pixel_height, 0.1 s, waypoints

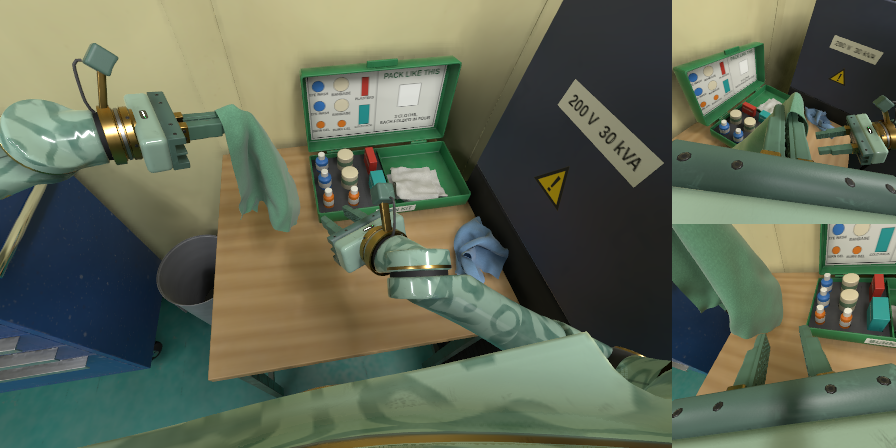R 3 448 313, -47 48 74, 84 1 54, 35. L -152 286 369, 83 25 50, 52 0 -86, 2. Base. Head -11 56. Camera 687, 0 83 56, 100 0 0

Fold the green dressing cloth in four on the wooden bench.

R337217240 L229115410500499500503 B500500500 E505499
